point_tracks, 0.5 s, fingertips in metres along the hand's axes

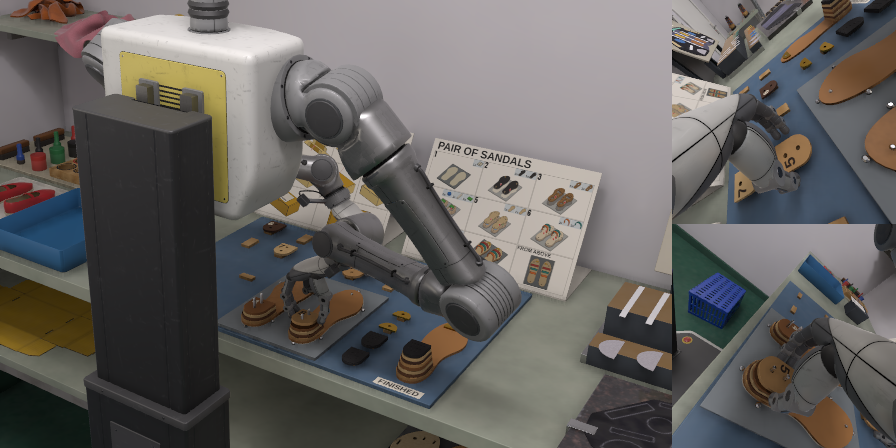R -60 183 1862, -2 91 42, -84 -25 48, 47, tips 13 17 133, 26 80 135, 7 81 135, -11 47 60. L 45 95 2128, -3 91 41, -85 -24 47, 60, tips 12 -13 134, 25 -89 135, 7 -89 136, -11 -43 71. Base. Camera 989, 3 -91 -41
0: (305.9, 260.6, 1.811)
1: (319.0, 317.8, 1.845)
2: (292.0, 308.1, 1.878)
3 thumb: (0.013, 0.017, 0.133)
4 index: (0.026, 0.080, 0.135)
5 middle: (0.007, 0.081, 0.135)
6 ring: (-0.011, 0.047, 0.060)
10: (356.4, 216.5, 2.080)
11: (339.8, 259.4, 2.147)
12: (369.5, 268.2, 2.109)
13 thumb: (0.012, -0.013, 0.134)
14 index: (0.025, -0.089, 0.135)
15 middle: (0.007, -0.089, 0.136)
16 ring: (-0.011, -0.043, 0.071)
base: (0.000, 0.000, 0.000)

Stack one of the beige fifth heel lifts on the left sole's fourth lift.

0: (309.3, 255.3, 1.810)
1: (325.5, 313.7, 1.841)
2: (292.2, 301.9, 1.881)
3 thumb: (0.012, 0.009, 0.133)
4 index: (0.026, 0.090, 0.135)
5 middle: (0.007, 0.092, 0.135)
6 ring: (-0.011, 0.045, 0.065)
10: (355.8, 219.7, 2.083)
11: (342.3, 263.3, 2.147)
12: (365.9, 270.3, 2.116)
13 thumb: (0.014, -0.019, 0.134)
14 index: (0.025, -0.079, 0.135)
15 middle: (0.007, -0.079, 0.136)
16 ring: (-0.011, -0.043, 0.070)
